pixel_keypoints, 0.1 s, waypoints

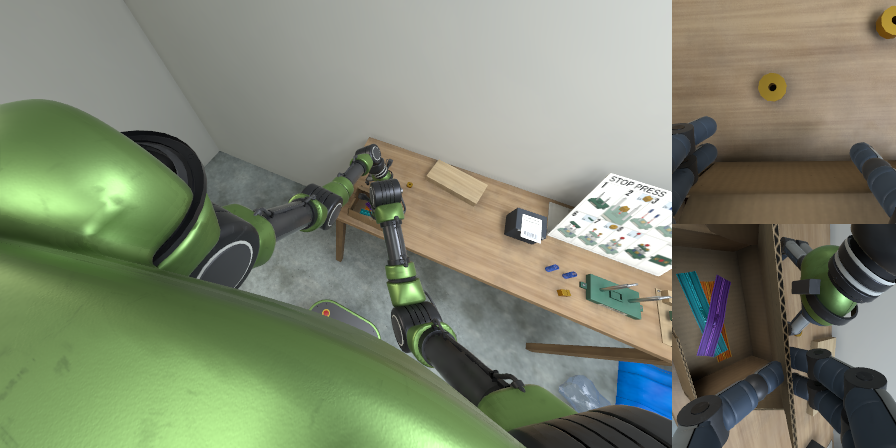R 190 -92 846, 34 -31 89, 31 -86 -41, 0, tips 0 -7 145, 12 7 146, -12 7 147. L 205 -169 1030, 12 20 97, 83 51 -21, 104, tips 0 61 146, 12 -60 146, -12 -60 147. Base. Camera 919, 0 -44 -90

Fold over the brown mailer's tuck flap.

R544474501547468504551457499t500521489i500484491m500479489 L544431503555459500530437504t500500500i500500500m500500500 B500500500
